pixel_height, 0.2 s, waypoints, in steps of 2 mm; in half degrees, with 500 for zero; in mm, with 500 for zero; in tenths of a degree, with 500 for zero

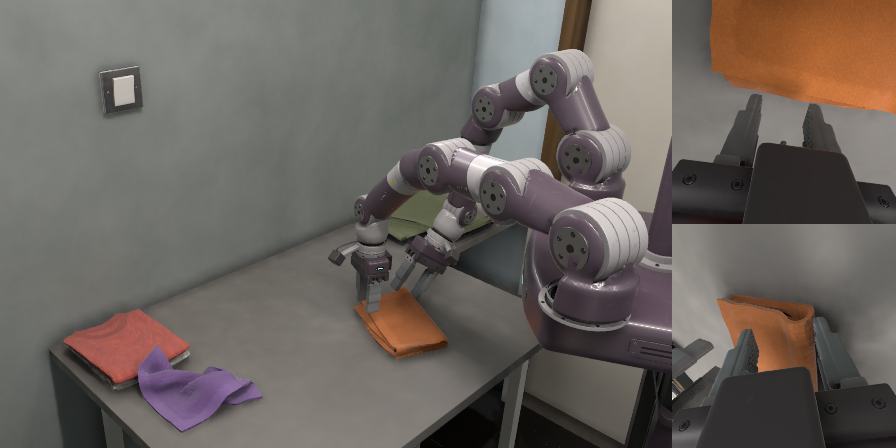R 186 846 1432, -52 83 -22, 76 56 32, 55. L 90 824 1337, -1 100 0, 37 0 -93, 42. Base. Camera 1667, 1 43 90, 100 -2 0

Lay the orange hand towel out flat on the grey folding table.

R411290411 L367300422500500500500 B513496500
